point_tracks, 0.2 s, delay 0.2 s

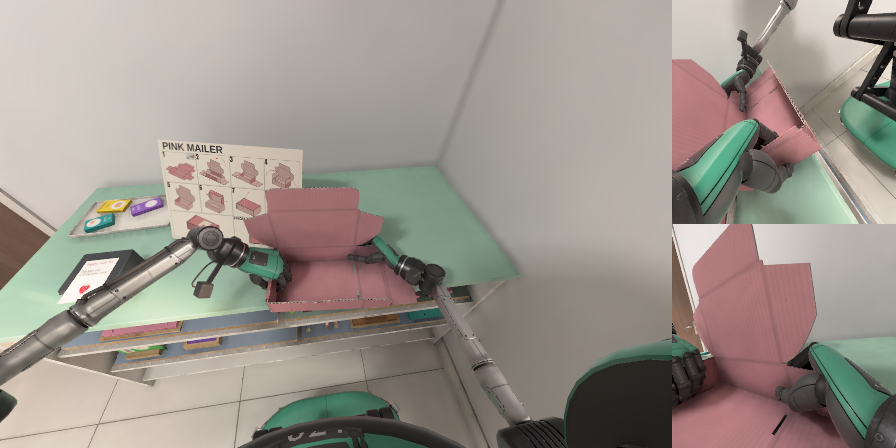R 43 87 651, -88 26 40, -17 -95 25, 1, tips 13 41 124, 20 58 127, 4 54 125, -12 65 121, -28 67 109. L -163 168 592, -2 68 73, -100 4 -6, 4, tips 16 -39 122, 19 -57 124, 4 -58 123, -12 -59 120, -27 -60 109. Base. Head -8 42. Camera 573, 1 -68 -73
0: (390.3, 243.9, 0.603)
1: (350.6, 256.6, 0.648)
2: (349.3, 249.5, 0.654)
3: (0.013, 0.041, 0.124)
4: (0.020, 0.058, 0.127)
5: (0.004, 0.054, 0.125)
6: (-0.012, 0.065, 0.121)
7: (-0.028, 0.067, 0.109)
10: (263.3, 261.5, 0.503)
11: (268.5, 286.9, 0.591)
12: (277.6, 286.4, 0.592)
13: (0.016, -0.039, 0.122)
14: (0.019, -0.057, 0.124)
15: (0.004, -0.058, 0.123)
16: (-0.012, -0.059, 0.120)
17: (-0.027, -0.060, 0.109)
base: (0.000, 0.000, 0.000)
head: (-0.140, 0.732)

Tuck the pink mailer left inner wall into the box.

0: (385.9, 244.2, 0.603)
1: (346.4, 257.0, 0.647)
2: (345.1, 250.2, 0.652)
3: (0.012, 0.048, 0.121)
4: (0.020, 0.050, 0.125)
6: (-0.012, 0.064, 0.122)
7: (-0.027, 0.067, 0.109)
10: (259.3, 261.7, 0.501)
11: (265.9, 287.2, 0.588)
12: (273.6, 286.7, 0.590)
13: (0.016, -0.066, 0.109)
14: (0.020, -0.041, 0.118)
15: (0.005, -0.052, 0.120)
16: (-0.012, -0.058, 0.120)
17: (-0.027, -0.059, 0.109)
